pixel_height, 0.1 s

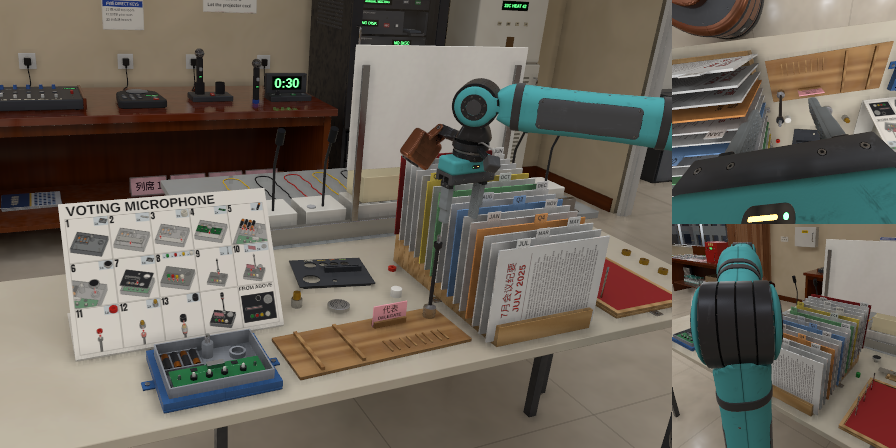R 275 451 1242, -2 100 2, -85 -1 -52, 66. Base. Camera 737, 2 37 93, 100 -7 0

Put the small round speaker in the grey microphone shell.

R478194313501495500500 B500500500
